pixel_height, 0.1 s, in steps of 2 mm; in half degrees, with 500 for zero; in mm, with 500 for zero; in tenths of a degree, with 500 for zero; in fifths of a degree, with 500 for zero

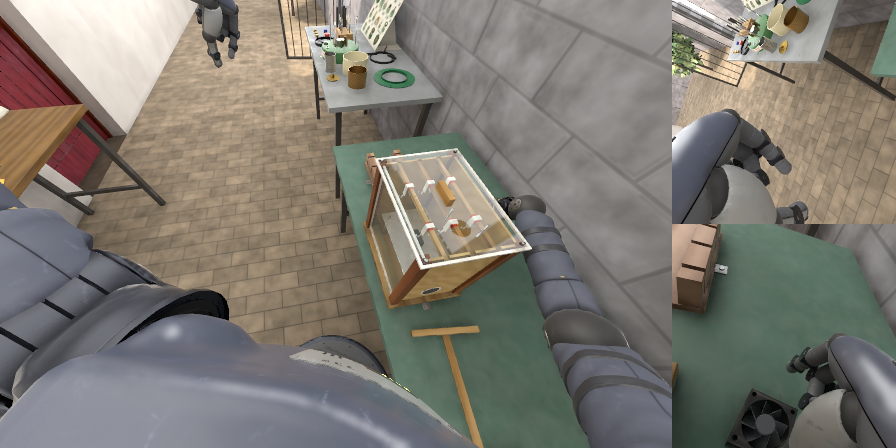R 438 633 458, -26 97 5, 22 0 98, 63, tips 15 -7 125, 15 100 126, 6 44 75, -10 40 66, -22 39 59. L -233 195 552, -29 95 12, -36 0 -93, 16, tips 15 -25 124, 16 -68 126, 6 -43 74, -10 -40 66, -21 -39 59. Base. Head 21 56. Camera 1419, 0 83 55, 100 0 0

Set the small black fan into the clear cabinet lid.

R460215391500500500499t500502500i500500500m500500499r500500500l500500500 L224054612t500500500i500500500m500500500r500500499l500500500 B500500500 E499500
